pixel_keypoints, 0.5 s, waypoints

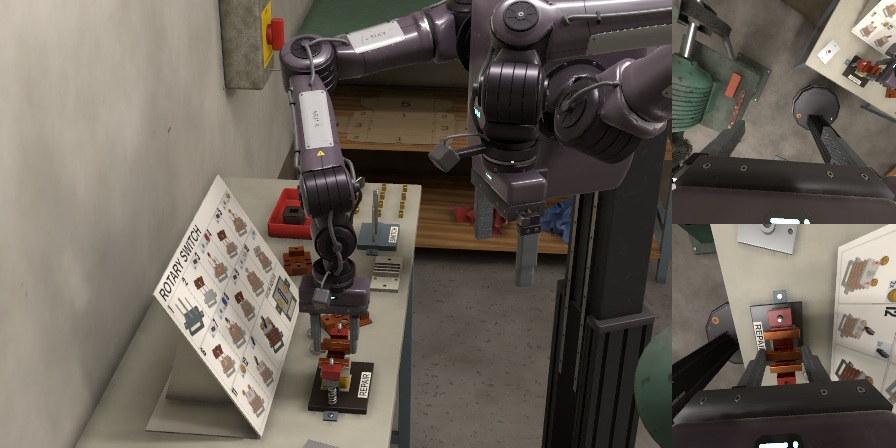R -1 200 1690, 2 88 48, -99 -5 12, 49. L 205 34 1245, 2 88 47, -27 -45 85, 110. Base. Camera 1068, -2 -88 -47

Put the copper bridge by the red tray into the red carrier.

R497591502518684503480680502 L670408500 B500500500
